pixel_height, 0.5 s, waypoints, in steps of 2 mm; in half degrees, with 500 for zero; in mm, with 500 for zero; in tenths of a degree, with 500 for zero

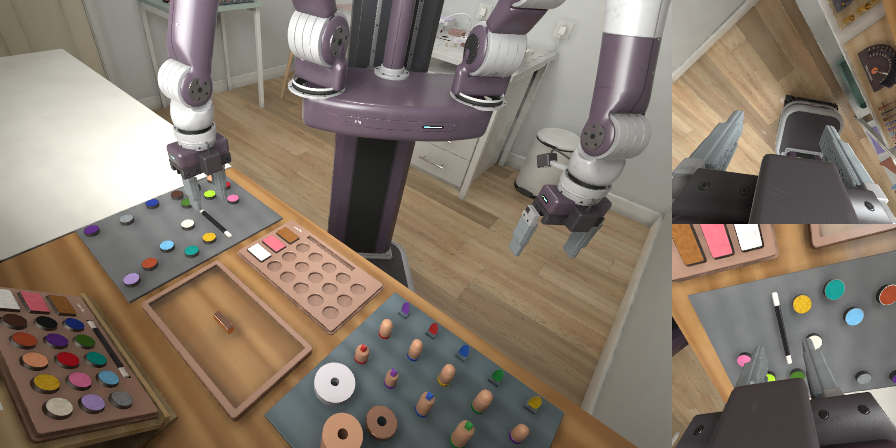R -217 452 583, 1 100 0, -70 1 -72, 44. L 416 440 481, 0 100 0, -100 0 -2, 94. Base. Camera 1265, 5 65 76, 100 -8 0

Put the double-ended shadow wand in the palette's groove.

R212215382500500500480 L543246413 B500500500
